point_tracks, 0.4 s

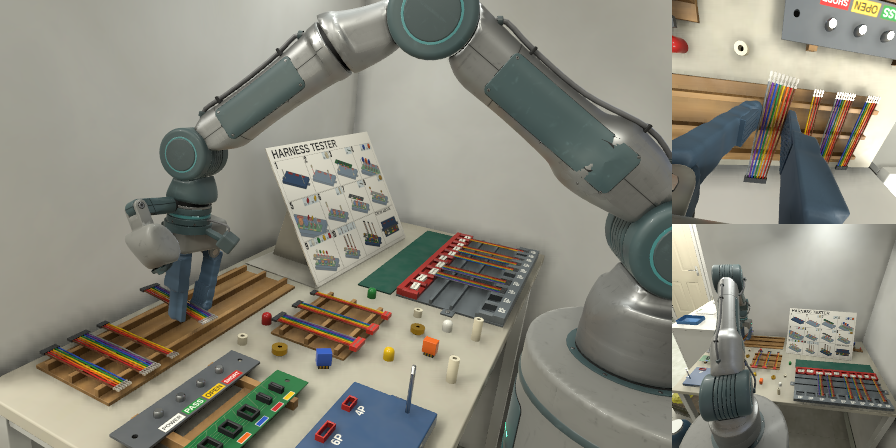R -243 135 824, -16 96 24, -59 10 -80, 29. Base. Camera 466, 8 -95 -31
0: (186.1, 236.3, 0.795)
1: (192.1, 305.9, 0.844)
2: (166.0, 313.3, 0.805)
base: (0.000, 0.000, 0.000)

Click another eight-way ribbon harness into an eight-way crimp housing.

0: (257.2, 221.7, 0.832)
1: (258.5, 289.4, 0.878)
2: (235.0, 289.3, 0.863)
